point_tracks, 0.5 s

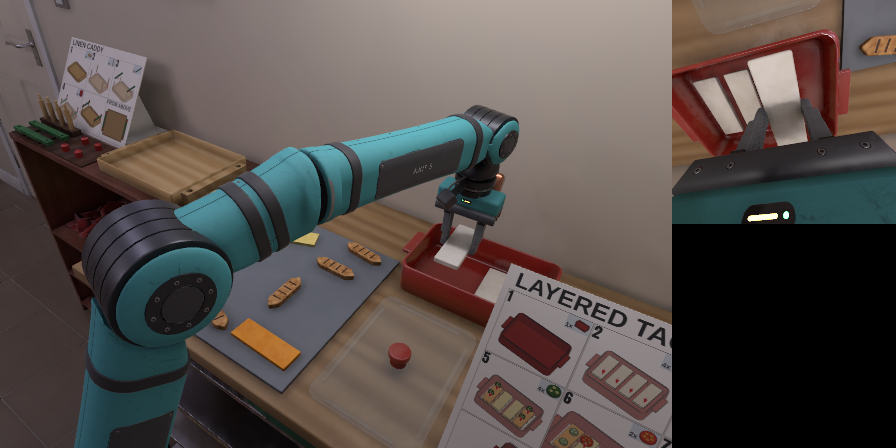R 241 36 857, -4 82 57, -83 -34 44, 47. Camera 620, 3 -82 -57
0: (471.5, 188.2, 0.788)
1: (475.1, 247.7, 0.842)
2: (442.2, 235.3, 0.872)

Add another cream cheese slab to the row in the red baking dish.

0: (483.4, 196.4, 0.799)
1: (485.8, 254.5, 0.853)
2: (454.4, 242.8, 0.881)
